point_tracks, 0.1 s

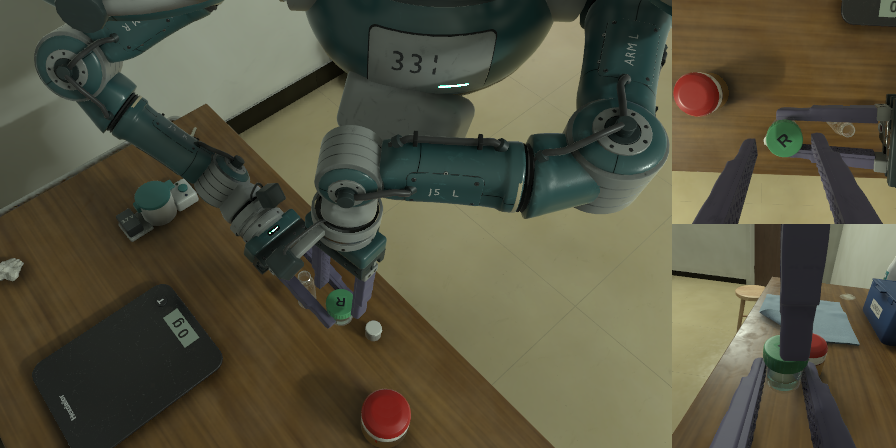R 2 108 751, 68 73 -13, -71 59 -39, 31. L 5 83 705, -4 59 81, -74 -56 37, 49. Camera 791, -2 -56 -83
0: (274.8, 238.9, 0.766)
1: (350.4, 294.2, 0.761)
2: (322.6, 319.8, 0.741)
10: (343.8, 235.2, 0.608)
11: (318.4, 275.2, 0.718)
12: (360.6, 309.4, 0.692)

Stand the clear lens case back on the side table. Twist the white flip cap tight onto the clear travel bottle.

0: (275.9, 237.4, 0.767)
1: (341.7, 301.8, 0.755)
2: (330.4, 311.6, 0.747)
10: (345.6, 233.5, 0.608)
11: (318.2, 274.9, 0.717)
12: (362.5, 307.3, 0.693)
